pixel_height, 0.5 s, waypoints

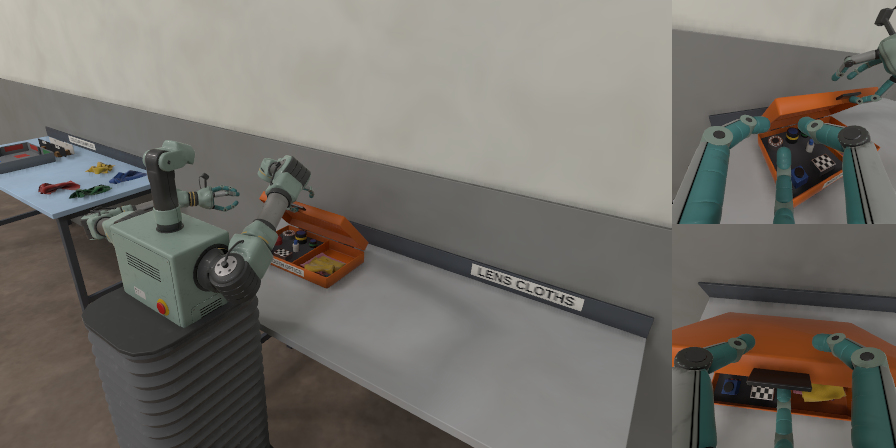R -136 676 1644, 37 69 62, 57 36 -74, 73, tips 0 -45 146, 39 22 147, -39 22 147. L -410 696 1712, 90 9 42, 39 -57 -72, 38, tips 0 27 147, 23 -13 147, -23 -14 147. Base. Camera 966, 0 43 90, 100 -1 0

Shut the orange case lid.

R293211245500500500500t500500500i500500500m501499499 L234195270500500500501t500500500i500500500m500500500 B500500500
